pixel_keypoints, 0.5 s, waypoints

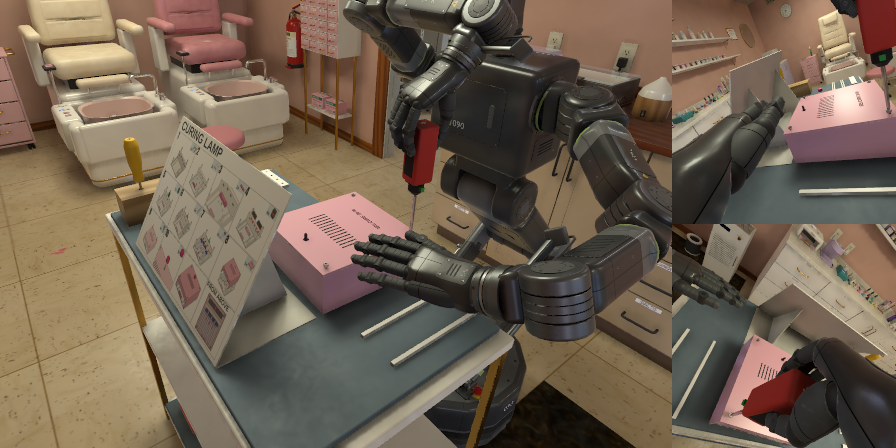R 148 -135 765, -4 83 55, -91 20 -37, 36, tips 14 21 124, 21 71 125, 3 72 125, -13 70 121, -28 67 109. L 120 98 662, -20 46 86, 79 60 -13, 30, tips 55 -104 74, 27 -144 97, 4 -154 102, -18 -145 98, -40 -122 85. Base. Camera 577, 2 -85 -53

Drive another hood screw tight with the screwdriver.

R596282505594384501575389509t503542484i500477493m500488496r501494498l500500500 L614548499t500500500i500501500m500500500r500500500l500500500 B500500500
